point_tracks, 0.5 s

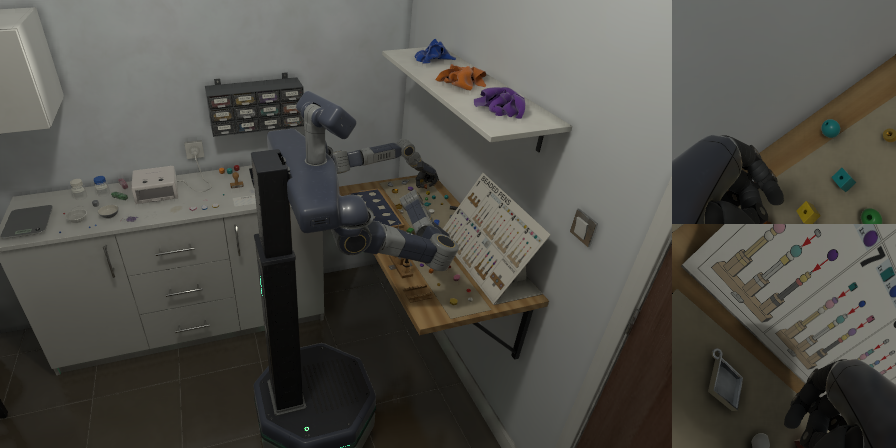R 375 116 1907, -4 97 26, 99 1 13, 13, tips 17 27 106, 17 66 108, 6 43 74, -10 40 66, -21 39 60. L 407 -165 2297, 0 82 57, -95 17 -26, 11, tips 17 -28 107, 17 -66 108, 6 -43 74, -10 -40 66, -21 -39 59. Base. Camera 2062, 0 -82 -57
0: (437.8, 223.0, 1.876)
1: (430.6, 253.9, 1.904)
2: (439.0, 253.9, 1.909)
3: (0.017, 0.027, 0.106)
4: (0.017, 0.066, 0.108)
5: (0.006, 0.043, 0.074)
6: (-0.010, 0.040, 0.066)
7: (-0.021, 0.039, 0.060)
10: (427.8, 163.0, 2.228)
11: (421.9, 187.1, 2.293)
12: (428.2, 186.0, 2.301)
13: (0.017, -0.028, 0.107)
14: (0.017, -0.066, 0.108)
15: (0.006, -0.043, 0.074)
16: (-0.010, -0.040, 0.066)
17: (-0.021, -0.039, 0.059)
base: (0.000, 0.000, 0.000)

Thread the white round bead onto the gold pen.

0: (443.1, 225.8, 1.850)
1: (432.3, 254.2, 1.899)
2: (439.6, 253.3, 1.912)
3: (0.017, 0.027, 0.107)
5: (0.006, 0.043, 0.073)
7: (-0.022, 0.039, 0.059)
10: (427.8, 163.0, 2.229)
11: (421.9, 187.1, 2.293)
12: (428.1, 186.0, 2.301)
15: (0.006, -0.043, 0.075)
17: (-0.021, -0.039, 0.060)
